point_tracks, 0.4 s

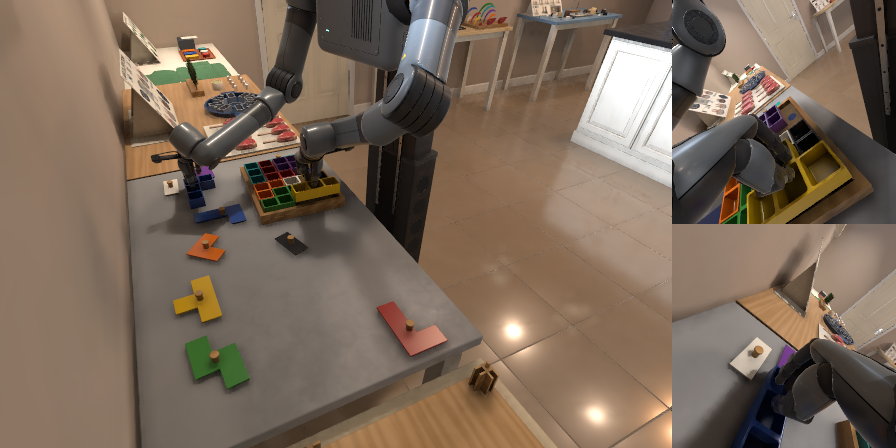R -452 -135 1217, -2 76 65, -41 -60 69, 15, tips 16 31 123, 25 63 125, 6 62 125, -13 41 67. L -67 -128 1150, 1 75 66, 36 61 -70, 0, tips 17 -38 123, 24 -54 125, 6 -54 124, -14 -42 57. Base. Camera 674, 0 -80 -61
0: (180.8, 145.8, 1.138)
1: (190.8, 182.8, 1.205)
2: (189.2, 176.9, 1.229)
3: (0.016, 0.031, 0.123)
4: (0.025, 0.063, 0.125)
5: (0.006, 0.062, 0.125)
6: (-0.013, 0.041, 0.067)
10: (310.1, 143.4, 1.071)
11: (313.3, 181.3, 1.143)
12: (311.1, 177.6, 1.157)
13: (0.017, -0.038, 0.123)
14: (0.024, -0.054, 0.125)
15: (0.006, -0.054, 0.124)
16: (-0.014, -0.042, 0.057)
base: (0.000, 0.000, 0.000)

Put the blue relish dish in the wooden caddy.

0: (181.8, 148.6, 1.144)
1: (191.7, 185.4, 1.210)
2: (190.0, 179.4, 1.234)
4: (0.024, 0.063, 0.125)
10: (309.5, 145.4, 1.079)
11: (312.7, 182.9, 1.151)
12: (310.6, 179.2, 1.165)
13: (0.021, -0.067, 0.109)
14: (0.023, -0.036, 0.117)
15: (0.006, -0.041, 0.117)
16: (-0.013, -0.042, 0.057)
